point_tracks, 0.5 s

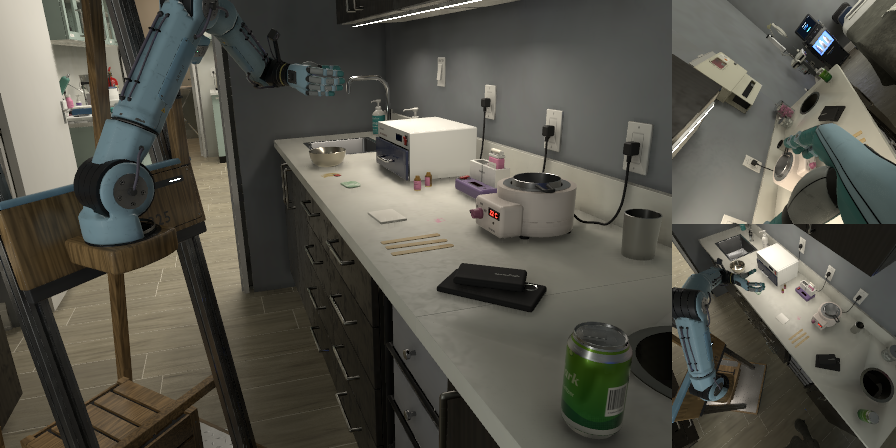R 5 -402 1378, 100 -2 6, 7 43 -90, 96, tips 15 -12 123, 21 106 124, 4 106 125, -13 107 122, -28 104 102. Camera 1306, -5 -95 -32
0: (291.4, 71.7, 1.370)
1: (335.3, 68.0, 1.430)
2: (338.4, 75.3, 1.326)
3: (0.015, -0.012, 0.123)
4: (0.021, 0.106, 0.124)
5: (0.004, 0.106, 0.125)
6: (-0.013, 0.107, 0.122)
7: (-0.028, 0.104, 0.102)

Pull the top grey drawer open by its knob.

0: (292.0, 77.3, 1.344)
1: (336.3, 76.2, 1.405)
2: (339.8, 85.7, 1.312)
3: (0.015, -0.002, 0.124)
4: (0.021, 0.095, 0.125)
5: (0.004, 0.096, 0.125)
6: (-0.013, 0.096, 0.122)
7: (-0.028, 0.097, 0.107)
